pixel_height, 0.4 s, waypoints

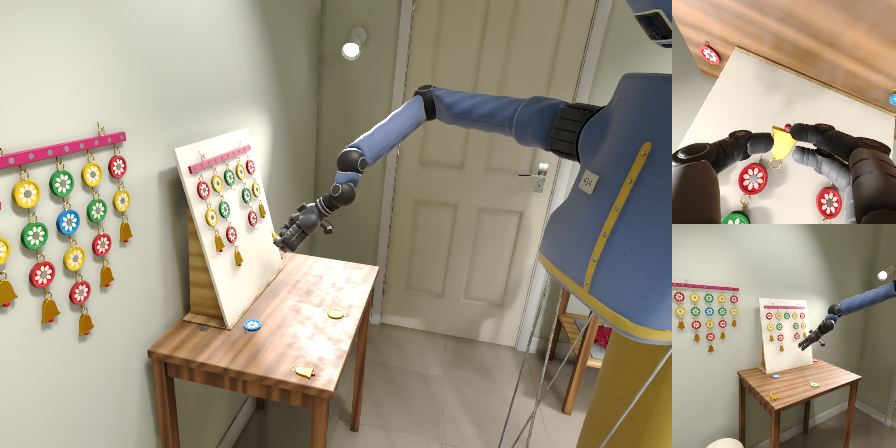R -149 542 1288, -72 67 17, -2 22 -97, 20, tips 0 -23 159, 15 16 160, -15 21 161. Base. Camera 720, 2 35 94, 100 -6 0

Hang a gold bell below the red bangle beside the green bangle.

R269235176504498510485t500510495i500495497m500489495 B500500500
